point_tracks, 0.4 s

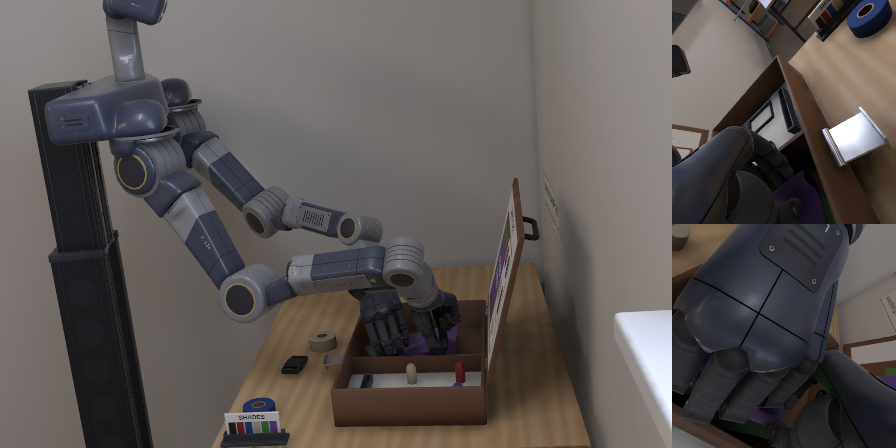R 188 228 1628, 30 93 21, 22 -28 93, 21, tips 15 29 124, 24 65 125, 6 65 125, -10 40 66, -21 39 59. L 91 235 1647, 30 93 21, 3 -23 97, 21, tips 15 -29 124, 21 -65 125, 4 -64 125, -12 -65 121, -27 -67 109. Base. Camera 696, -10 -96 -25
0: (418.3, 287.3, 1.603)
1: (435.6, 351.5, 1.609)
2: (438.2, 342.3, 1.647)
3: (0.015, 0.029, 0.124)
4: (0.024, 0.065, 0.125)
5: (0.006, 0.065, 0.125)
6: (-0.010, 0.040, 0.066)
7: (-0.021, 0.039, 0.059)
10: (364.9, 290.5, 1.621)
11: (383.8, 345.3, 1.666)
12: (384.3, 353.4, 1.627)
13: (0.015, -0.029, 0.124)
14: (0.021, -0.065, 0.125)
15: (0.004, -0.064, 0.125)
16: (-0.012, -0.065, 0.121)
17: (-0.027, -0.067, 0.109)
base: (0.000, 0.000, 0.000)

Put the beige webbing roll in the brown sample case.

0: (416.0, 258.5, 1.589)
1: (433.4, 323.4, 1.595)
2: (436.1, 314.8, 1.633)
10: (362.2, 260.5, 1.619)
11: (381.2, 316.3, 1.664)
12: (381.6, 323.6, 1.625)
13: (0.015, -0.028, 0.125)
